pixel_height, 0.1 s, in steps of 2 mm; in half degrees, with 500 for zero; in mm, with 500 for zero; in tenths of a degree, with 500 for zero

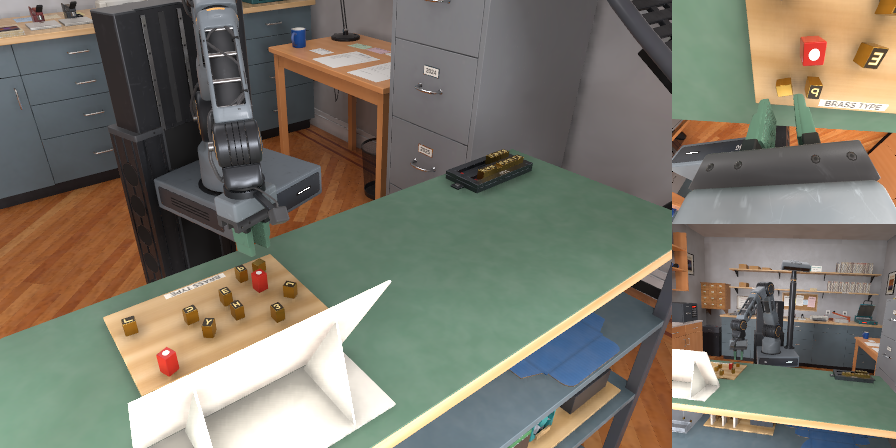R -156 519 801, 4 100 -3, -64 0 -77, 25. Base. Camera 1442, -1 51 86, 100 2 0

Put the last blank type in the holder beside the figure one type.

R252245459500500500500 B500500500
